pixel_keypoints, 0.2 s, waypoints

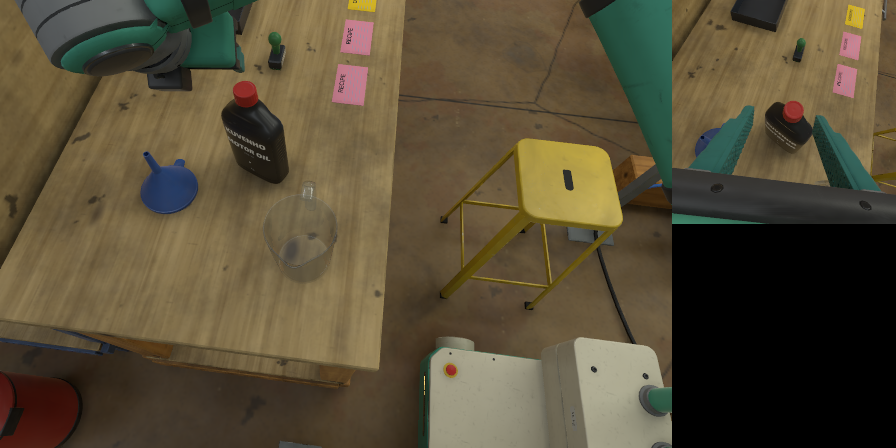R -168 -211 513, -4 -26 97, 100 -1 4, 70. Camera 1577, 3 -44 -90

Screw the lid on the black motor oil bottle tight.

R337231493335256495404256495
